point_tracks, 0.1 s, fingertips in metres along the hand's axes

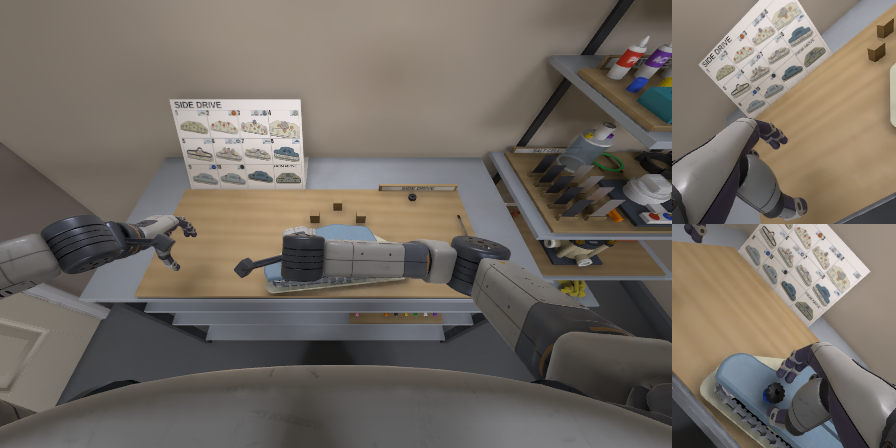R -98 89 619, -1 58 81, -26 -78 56, 39, tips 15 20 124, 24 74 126, 6 74 125, -10 40 65, -21 40 58. L -372 60 596, 0 58 81, -1 81 -58, 77, tips 15 -1 124, 23 -92 126, 6 -93 125, -10 -40 66, -22 -39 60. Base. Head 0 54. Camera 674, 0 -58 -81
0: (289.4, 231.8, 0.522)
1: (298.2, 268.7, 0.603)
2: (294.1, 248.3, 0.636)
3 thumb: (0.015, 0.020, 0.124)
4 index: (0.024, 0.074, 0.126)
5 middle: (0.006, 0.074, 0.125)
6 ring: (-0.010, 0.040, 0.065)
7 little: (-0.021, 0.040, 0.058)
10: (151.8, 217.9, 0.499)
11: (174.0, 265.9, 0.568)
12: (188.8, 231.1, 0.625)
13 thumb: (0.015, -0.001, 0.124)
14 index: (0.023, -0.092, 0.126)
15 middle: (0.006, -0.093, 0.125)
16 ring: (-0.010, -0.040, 0.066)
17 little: (-0.022, -0.039, 0.060)
base: (0.000, 0.000, 0.000)
head: (-0.001, 0.951)

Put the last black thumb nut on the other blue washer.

0: (299.0, 220.3, 0.517)
1: (305.7, 259.3, 0.598)
2: (302.8, 238.9, 0.632)
3 thumb: (0.015, 0.019, 0.125)
5 middle: (0.006, 0.075, 0.125)
6 ring: (-0.010, 0.040, 0.066)
7 little: (-0.021, 0.039, 0.059)
16 ring: (-0.010, -0.040, 0.065)
17 little: (-0.021, -0.039, 0.059)
head: (-0.003, 0.950)
